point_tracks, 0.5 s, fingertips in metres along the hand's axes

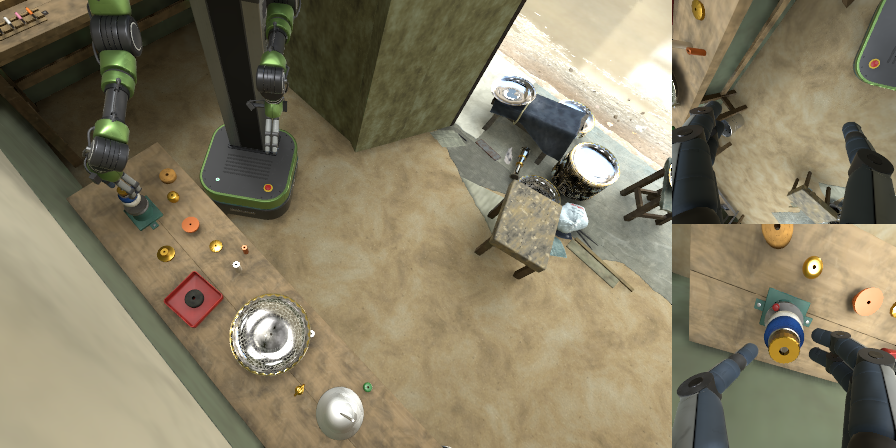R -643 -106 1133, -9 40 91, 93 35 -6, 57, tips 0 -37 145, 12 38 146, -12 35 146. L -210 -290 1276, -10 75 65, 0 -65 76, 126, tips 0 75 145, 12 -74 147, -12 -74 147. Base. Camera 1226, 9 -40 -91
0: (102.2, 166.2, 1.023)
1: (109.9, 183.2, 1.135)
2: (132.7, 192.1, 1.130)
3 thumb: (0.000, -0.037, 0.145)
4 index: (0.012, 0.038, 0.146)
5 middle: (-0.012, 0.035, 0.146)
10: (272.9, 103.3, 1.199)
11: (275.7, 127.4, 1.332)
12: (270.2, 148.1, 1.221)
13 thumb: (0.000, 0.075, 0.145)
14 index: (0.012, -0.074, 0.147)
15 middle: (-0.012, -0.074, 0.147)
base: (0.000, 0.000, 0.000)

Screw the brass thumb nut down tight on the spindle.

0: (99.5, 163.1, 1.008)
1: (106.6, 181.9, 1.118)
2: (131.3, 188.1, 1.117)
4 index: (0.012, 0.037, 0.146)
10: (272.9, 103.4, 1.198)
11: (275.7, 127.5, 1.332)
12: (270.2, 148.2, 1.221)
